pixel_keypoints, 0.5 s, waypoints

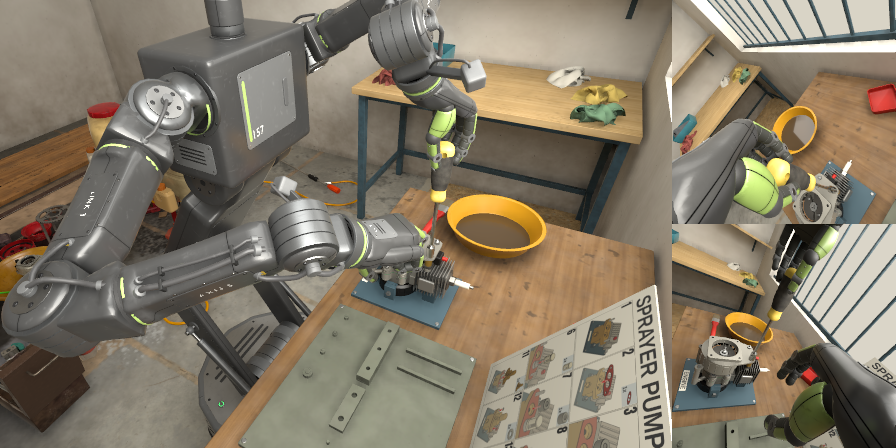R 80 60 641, 18 57 80, 84 -52 18, 46, tips 15 16 124, 24 78 125, 7 77 125, -10 41 66, -21 39 60. L 173 -103 675, 1 80 60, -80 37 -47, 23, tips 15 -27 124, 22 -65 125, 4 -66 126, -12 -59 122, -27 -60 109. Base. Camera 1476, -2 -80 -60

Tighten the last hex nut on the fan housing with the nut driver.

R544488501536574502568541500t500499500m500501500r500500500l500500500 L619289504598400525616403481t504463483i499522491m501515493r500499500l500500500 B500500500
